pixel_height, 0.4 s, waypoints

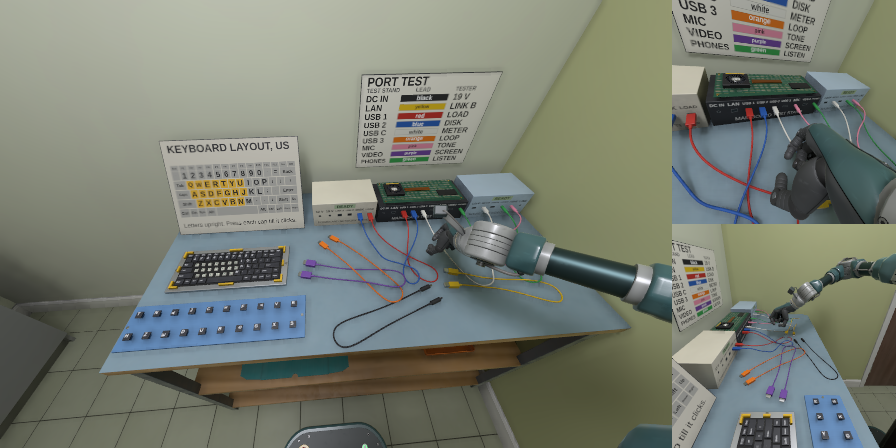R 271 501 414, -34 91 23, 56 0 83, 11, tips 17 29 106, 17 66 108, 6 43 74, -10 41 66, -21 40 59. Base. Head -4 45. Camera 572, 0 71 71, 100 0 0

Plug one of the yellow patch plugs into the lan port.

R460256070500462500501t499500501i500500500m500500500r500499500l500499501 B500500501
